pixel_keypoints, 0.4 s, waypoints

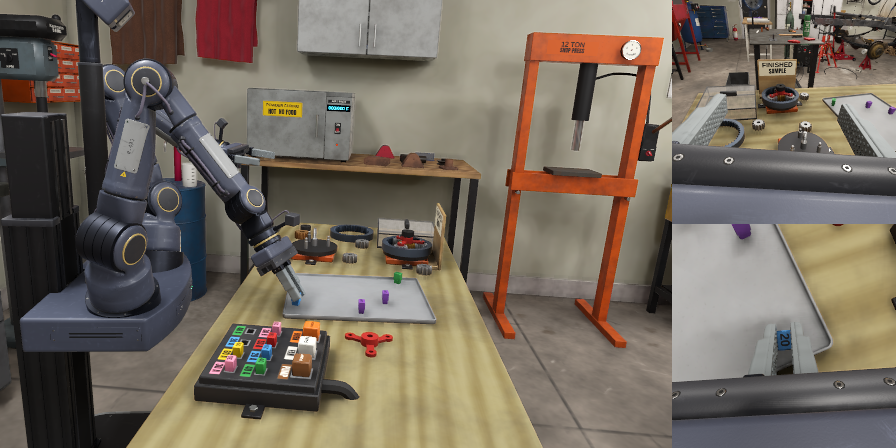R -85 151 1125, 50 86 3, -32 22 -92, 13. L -218 -198 1552, 96 18 -21, -25 28 -92, 110. Base. Camera 472, 5 -97 -25

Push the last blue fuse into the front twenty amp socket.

R429512470457586455453589466 L391392500419406500435396500 B500500500
